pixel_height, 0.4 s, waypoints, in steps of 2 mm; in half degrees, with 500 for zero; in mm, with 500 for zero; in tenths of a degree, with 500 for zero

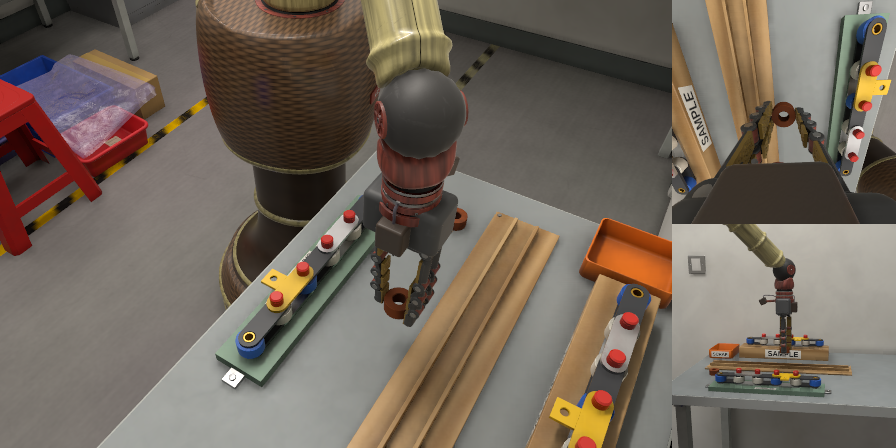R 73 587 444, -1 100 0, -84 0 54, 36. Base. Camera 1481, -1 72 70, 100 1 0

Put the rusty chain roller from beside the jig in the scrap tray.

R502245464501500499490 B500500500
